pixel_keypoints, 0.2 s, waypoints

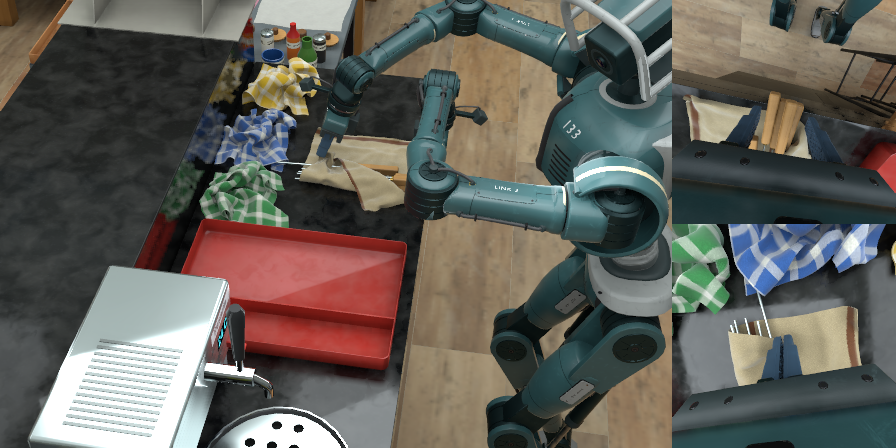R -28 -160 2146, -32 67 67, 15 -66 74, 2. L 200 -112 2069, -2 74 67, -15 66 -74, 62. Base. Camera 1359, 1 -74 -67

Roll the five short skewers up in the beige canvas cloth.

R504325500485393499487382501 L596343503589428506592398501
